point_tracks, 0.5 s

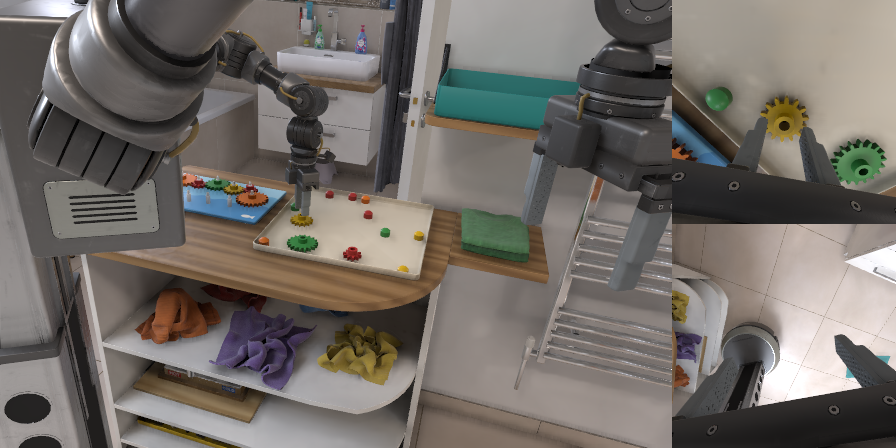R 219 15 456, -6 89 45, 28 45 -85, 110. L -92 -44 1345, -7 89 45, 41 43 -80, 37. Base. Camera 619, 6 -89 -45
0: (614.6, 109.4, 0.402)
1: (529.8, 209.3, 0.511)
2: (628.8, 277.8, 0.401)
10: (302.7, 164.7, 1.292)
11: (304.9, 211.0, 1.322)
12: (297.3, 202.4, 1.368)
base: (0.000, 0.000, 0.000)

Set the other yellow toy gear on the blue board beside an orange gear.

0: (615.1, 109.8, 0.402)
1: (530.2, 209.6, 0.511)
2: (629.2, 278.2, 0.401)
10: (302.6, 171.4, 1.300)
11: (304.8, 217.3, 1.330)
12: (297.3, 208.6, 1.376)
